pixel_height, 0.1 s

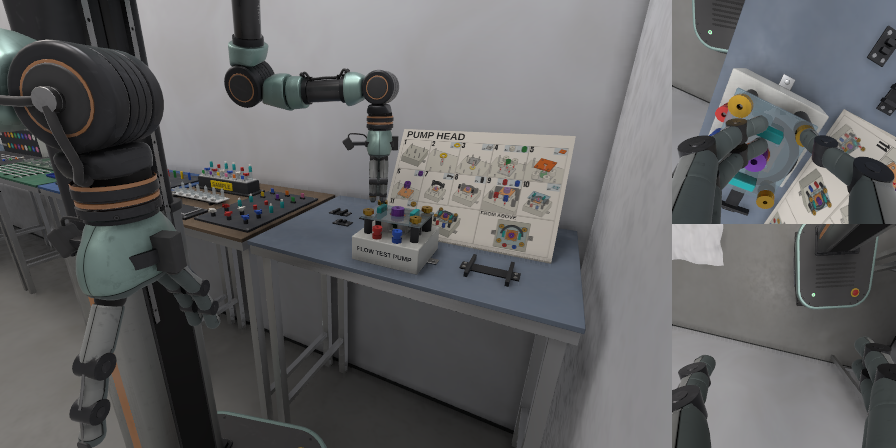R -173 237 270, 0 100 0, 23 0 97, 126, tips 0 -75 146, 12 74 147, -12 74 147. L 97 231 818, 0 100 0, 12 0 99, 30, tips 0 24 145, 12 -23 147, -12 -23 147. Base. Camera 374, -1 35 94, 100 2 0

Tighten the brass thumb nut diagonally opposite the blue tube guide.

R159358138500500500500 L382191138500492500499t500500500i500500500m500500500
